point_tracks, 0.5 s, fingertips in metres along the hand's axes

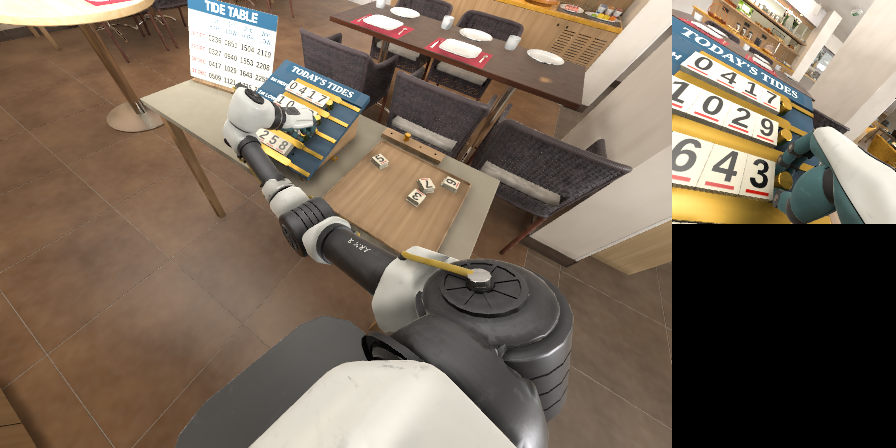R -99 -278 716, 13 28 95, 79 -61 7, 13, tips 14 32 124, 23 59 125, 7 60 125, -10 43 55, -22 42 50. Base. Head -40 50. Camera 532, 9 -55 -83
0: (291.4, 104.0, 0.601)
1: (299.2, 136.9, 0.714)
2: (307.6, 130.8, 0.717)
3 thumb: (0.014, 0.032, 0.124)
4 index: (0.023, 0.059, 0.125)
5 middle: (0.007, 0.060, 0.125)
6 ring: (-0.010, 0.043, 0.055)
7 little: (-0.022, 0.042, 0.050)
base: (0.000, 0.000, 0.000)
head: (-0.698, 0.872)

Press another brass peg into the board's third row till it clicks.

0: (290.3, 100.5, 0.594)
1: (295.7, 136.8, 0.705)
2: (309.5, 126.8, 0.710)
3 thumb: (0.015, 0.021, 0.124)
4 index: (0.023, 0.071, 0.125)
5 middle: (0.006, 0.072, 0.126)
6 ring: (-0.010, 0.042, 0.059)
7 little: (-0.022, 0.041, 0.052)
head: (-0.695, 0.870)
